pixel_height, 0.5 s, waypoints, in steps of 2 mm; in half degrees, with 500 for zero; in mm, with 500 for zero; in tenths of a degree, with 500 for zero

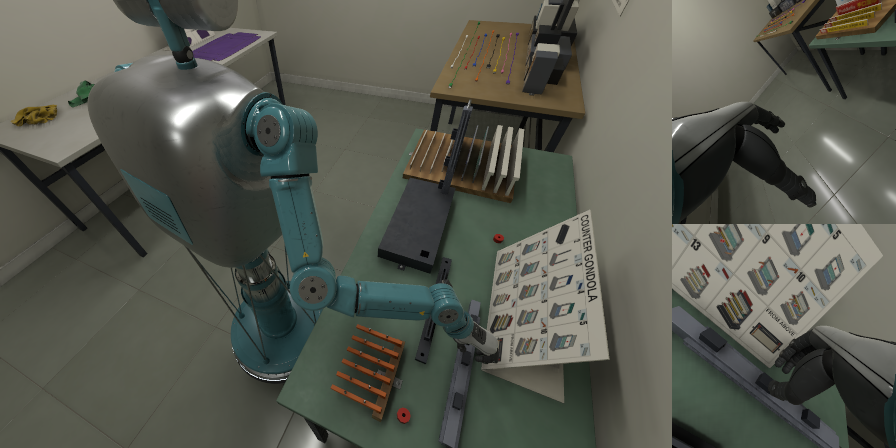R 297 805 281, 0 100 0, 90 0 -43, 22, tips 15 29 123, 23 66 125, 7 67 125. L -357 640 1054, 0 100 0, -56 0 -83, 96, tips 15 12 123, 23 -106 124, 6 -106 125. Base. Camera 1600, -4 74 67, 100 5 0

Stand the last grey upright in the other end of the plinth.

R466356380500500500503t500497501i500501501m500500501 B500500500
